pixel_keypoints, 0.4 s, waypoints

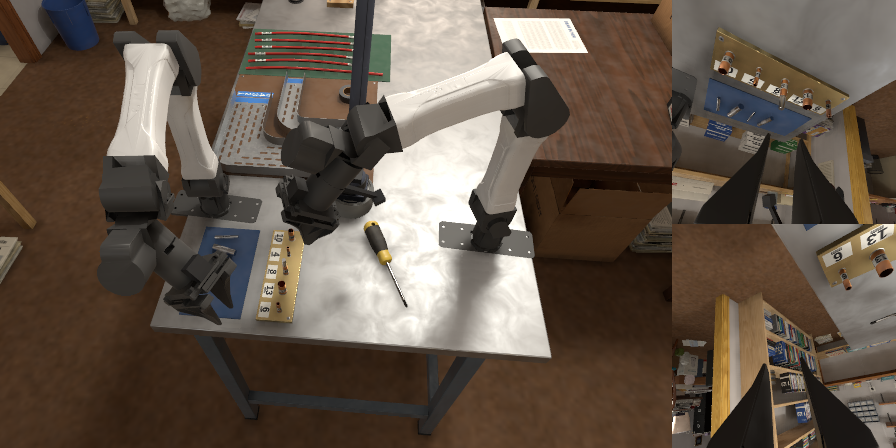R -185 142 738, 63 67 39, 44 -72 54, 30. L -50 19 836, -55 60 57, 24 78 -58, 26. Camera 814, 0 -59 -80

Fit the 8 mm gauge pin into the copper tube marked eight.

done
